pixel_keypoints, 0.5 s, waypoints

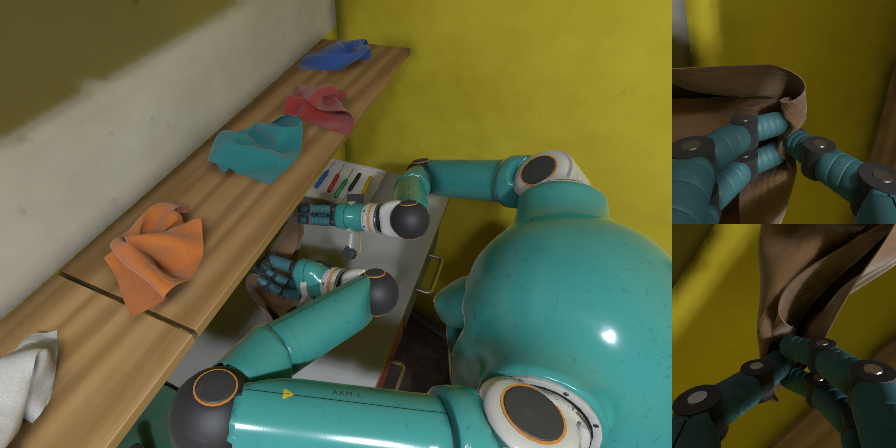R -65 -19 859, -86 -5 51, -50 -6 -86, 0, tips 0 -4 146, 12 6 147, -12 4 146. L -137 91 753, -86 -7 51, -30 -73 -61, 0, tips 0 8 144, 12 -6 146, -12 -6 146. Base. Camera 1659, -7 -70 -71

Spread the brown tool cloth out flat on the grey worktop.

R489478527447476526441474526t500525484i500481490m500480489 L447569532397551530402562529t500497499i500503499m500503499 B500500500
